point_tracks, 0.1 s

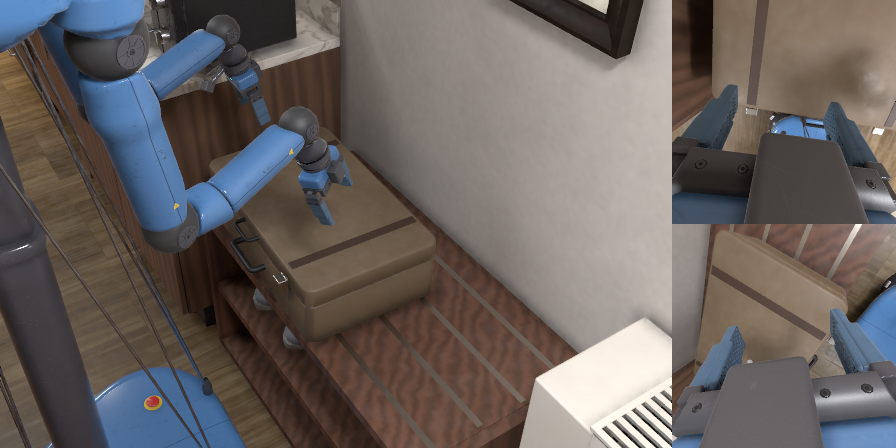R 0 -50 1698, 31 60 74, -38 79 -48, 94. L -196 -278 1964, 24 65 72, 49 56 -67, 94. Camera 1451, -1 -76 -65
0: (315.8, 161.4, 1.609)
1: (345.0, 178.1, 1.725)
2: (324.3, 220.7, 1.670)
10: (237.3, 68.0, 1.877)
11: (263.8, 118.5, 1.926)
12: (243.6, 96.6, 2.002)

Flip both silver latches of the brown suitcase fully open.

0: (296.5, 175.6, 1.632)
1: (321.8, 190.3, 1.754)
2: (312.4, 233.5, 1.689)
10: (221.6, 83.8, 1.898)
11: (250.1, 132.1, 1.948)
12: (230.7, 109.7, 2.024)
